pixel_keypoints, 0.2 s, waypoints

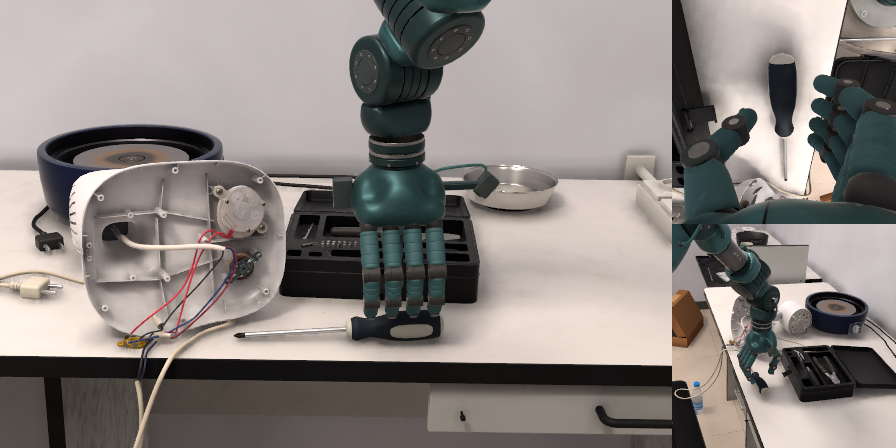R 69 72 1166, 3 94 33, 7 33 -94, 53, tips 0 -37 145, 35 34 147, 12 34 147, -12 34 147, -35 34 147. Camera 510, 2 -94 -33

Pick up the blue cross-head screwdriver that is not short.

R559469506556602506565642506t500501500i500500499m500501500r500500500l500501500
